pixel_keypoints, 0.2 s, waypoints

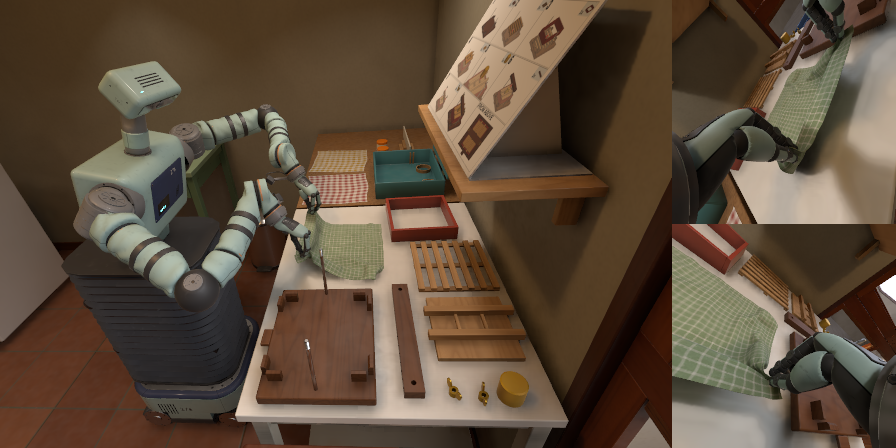R -90 78 981, 13 84 53, 89 14 -44, 0, tips 13 33 105, 20 40 105, 3 39 105. L -78 -44 1167, 13 84 52, -81 -21 54, 0, tips 11 -34 106, 19 -41 105, 3 -39 106. Base. Camera 1455, -8 -83 -55

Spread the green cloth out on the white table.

R452498516458550515463552516t501516494i496490495m501496498 L464440512467488513472489513t503479493i498511496m501506497 B500500500
